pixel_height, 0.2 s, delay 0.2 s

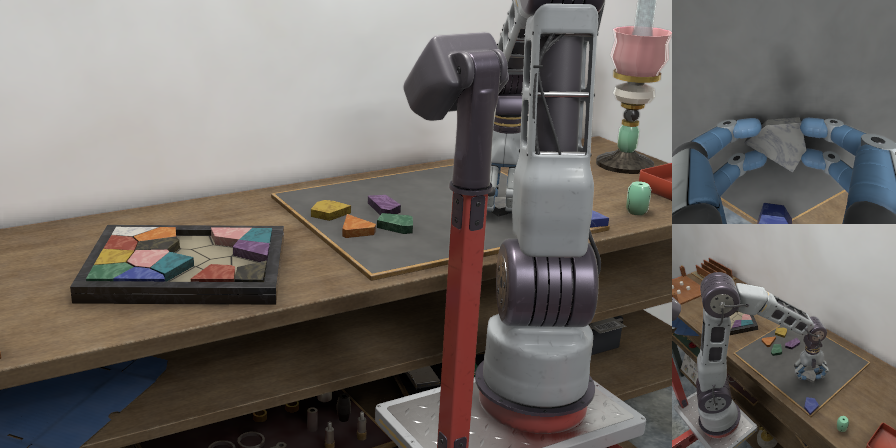R 312 603 1561, 0 100 1, 24 -1 97, 38, tips 19 -30 131, 18 24 130, -18 26 130, -18 -27 131. Camera 620, 0 38 93, 100 -1 0

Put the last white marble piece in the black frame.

R489190052500493500486t500510496i500485493m500484493r500518492
